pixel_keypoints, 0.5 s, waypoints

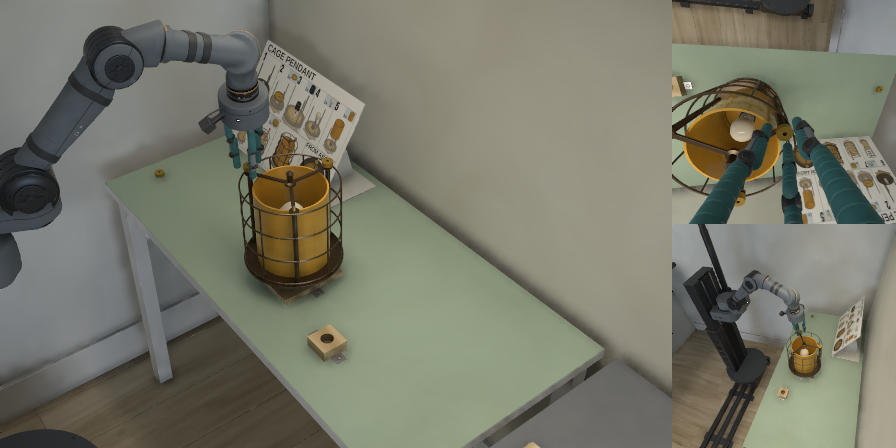R -186 -129 1834, -1 66 75, -99 -13 10, 38. Base. Camera 1333, -1 -78 -63

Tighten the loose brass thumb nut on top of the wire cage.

R408341504426406504399411496 B500499500
